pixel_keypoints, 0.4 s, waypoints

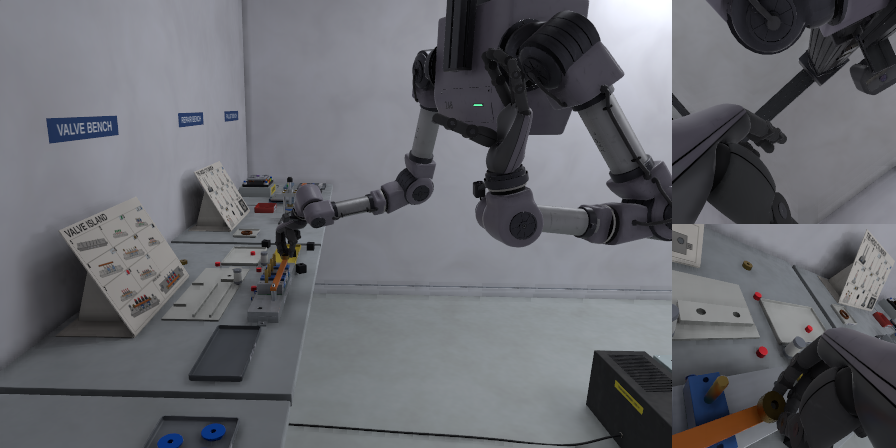R -158 97 1530, -1 97 24, -64 -19 74, 2, tips 7 38 121, 22 62 125, 5 48 121, -12 43 56, -28 41 51. L 196 -205 723, -78 -60 -19, -63 76 15, 96, tips 15 12 123, 26 -105 124, 5 -106 125, -16 -106 122, -40 -102 103. Base. Camera 545, 1 -97 -24

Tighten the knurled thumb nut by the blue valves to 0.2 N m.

R447489497452546493445541501t506486503i501508500m500518504r500499507l500499506 L682372499602343499652250499t500500500i500500500m500500500 B500500500
